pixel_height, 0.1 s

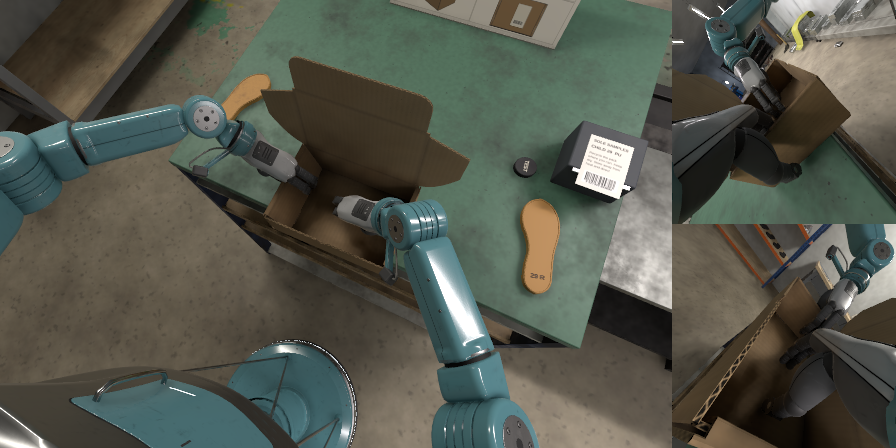R -8 689 244, 8 98 16, -85 -2 53, 59, tips 13 9 124, 21 83 125, 4 84 125. L -148 676 331, 16 98 7, -90 12 42, 40, tips 15 -25 125, 21 -80 125, 4 -80 126. Base. Camera 707, -8 94 33, 100 8 0

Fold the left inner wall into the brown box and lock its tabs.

R361224007500500501499t502501500i500500500m500499500 L293183028499500498496t500497500i500500501m500501500 B500500500
